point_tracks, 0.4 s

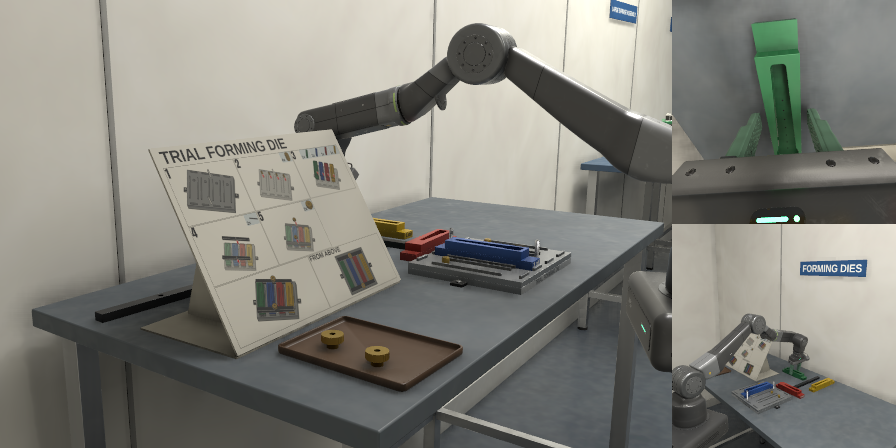R -38 32 1440, -11 99 4, 82 12 -57, 54. Base. Camera 358, 0 -98 -21
0: (323.1, 181.0, 1.434)
1: (302.6, 236.3, 1.461)
2: (331.0, 240.9, 1.419)
base: (0.000, 0.000, 0.000)

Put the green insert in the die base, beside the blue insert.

0: (323.5, 180.8, 1.434)
1: (313.0, 237.7, 1.445)
2: (320.8, 238.9, 1.434)
